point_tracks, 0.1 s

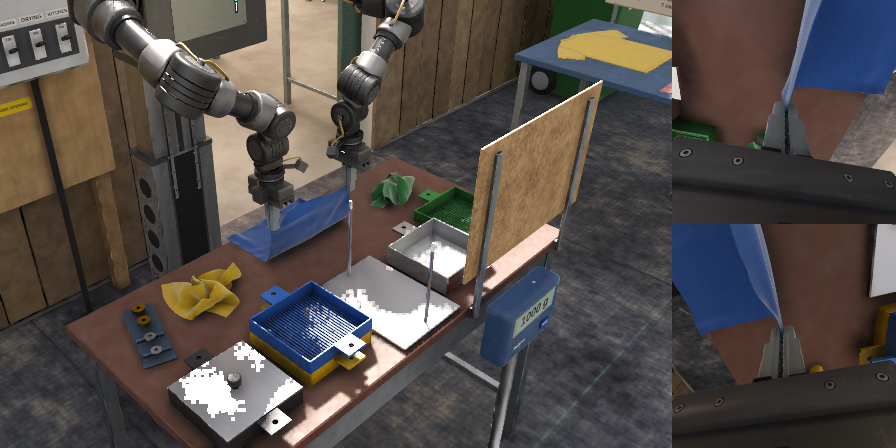R -150 0 1682, 1 84 54, 72 37 -59, 2. L 35 -102 1850, 1 84 54, -72 -37 59, 2. Base. Camera 1049, 1 -83 -55
0: (269.2, 178.9, 1.617)
1: (269.3, 221.2, 1.689)
2: (275.4, 224.6, 1.676)
10: (348.5, 142.9, 1.785)
11: (345.3, 182.8, 1.856)
12: (351.3, 185.6, 1.844)
base: (0.000, 0.000, 0.000)

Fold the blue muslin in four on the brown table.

0: (260.8, 174.8, 1.632)
1: (261.7, 217.3, 1.702)
2: (267.2, 220.2, 1.690)
10: (340.4, 139.3, 1.798)
11: (338.0, 179.3, 1.869)
12: (343.5, 181.8, 1.857)
